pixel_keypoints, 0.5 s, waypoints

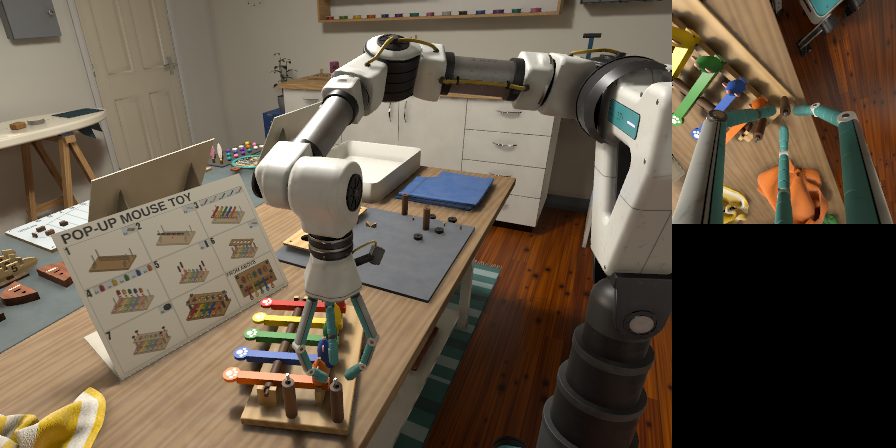R -1 221 671, 3 91 41, 12 40 -91, 30, tips 0 -20 199, 18 12 199, -19 11 199. Base. Camera 612, -4 -90 -44

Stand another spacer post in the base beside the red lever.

R520509598519591592524618593t500498500i501501500m499501500 B500500500
